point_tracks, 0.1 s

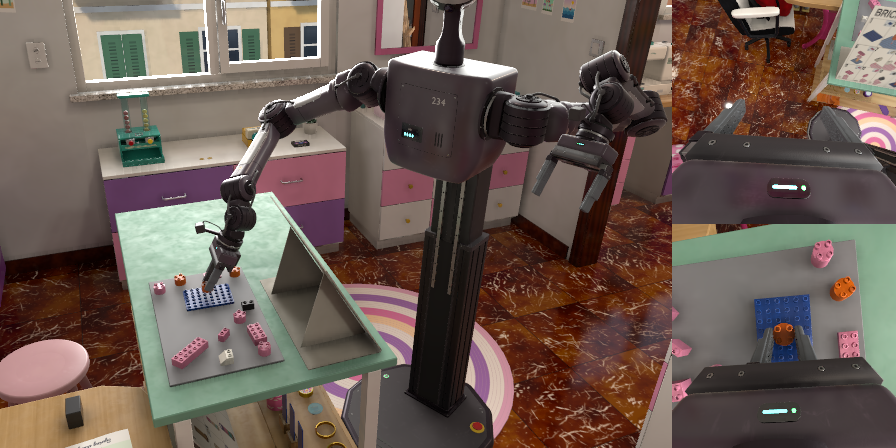R -349 161 1673, -46 85 25, -33 -43 84, 30. L 448 -54 1219, -46 89 5, -50 -31 81, 110. Base. Camera 961, 2 -89 -45
0: (225.6, 245.1, 1.643)
1: (208.9, 286.8, 1.652)
2: (206.1, 277.5, 1.694)
10: (589.0, 142.2, 1.213)
11: (535.2, 187.6, 1.272)
12: (587.3, 205.3, 1.166)
base: (0.000, 0.000, 0.000)

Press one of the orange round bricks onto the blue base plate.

0: (225.7, 245.0, 1.643)
1: (208.6, 285.8, 1.656)
2: (206.3, 278.3, 1.690)
10: (589.1, 142.2, 1.213)
11: (535.3, 187.6, 1.272)
12: (587.4, 205.3, 1.167)
